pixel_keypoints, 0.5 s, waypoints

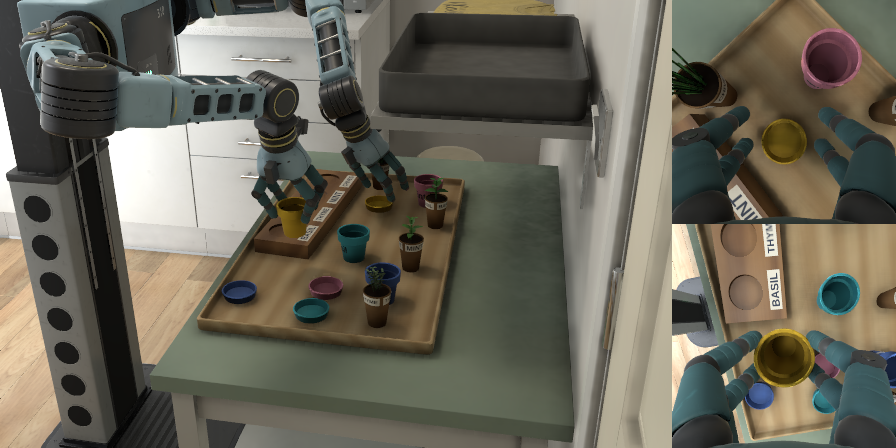R -72 -29 1371, 13 75 65, 92 15 -35, 41, tips 19 -28 131, 19 29 131, -19 29 131, -19 -29 131. L 98 -82 1628, 40 68 61, 54 36 -76, 65, tips 19 41 131, 19 -41 131, -19 -41 131, -19 41 131. Base. Camera 712, -2 -89 -45

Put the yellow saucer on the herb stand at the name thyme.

R445388500445470498469476502t500507498i500489498m500488497r500512497 L525387506561464504534442507t500500500i500500500m500500500r500500500 B500500500
